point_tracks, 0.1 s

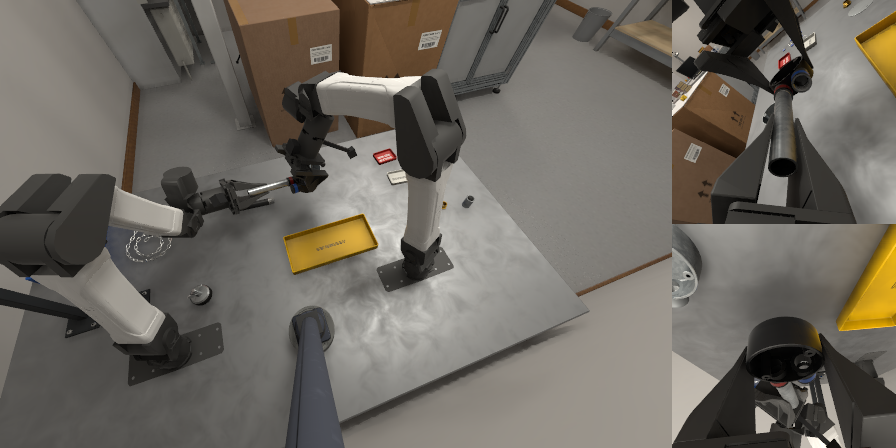R -81 -120 694, -44 67 60, 51 73 -45, 64. L -188 -90 650, 85 -33 41, 19 92 34, 19. Camera 630, 0 -51 -86
0: (323.7, 142.2, 0.622)
1: (299.2, 169.9, 0.713)
2: (313.0, 189.9, 0.674)
10: (214.0, 201.9, 0.600)
11: (264.6, 195.6, 0.657)
12: (260.3, 180.9, 0.643)

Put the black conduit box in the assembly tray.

0: (324.0, 142.2, 0.622)
1: (300.4, 171.1, 0.710)
2: (312.5, 188.7, 0.677)
10: (214.7, 202.4, 0.601)
11: (264.2, 193.7, 0.659)
12: (261.8, 183.5, 0.642)
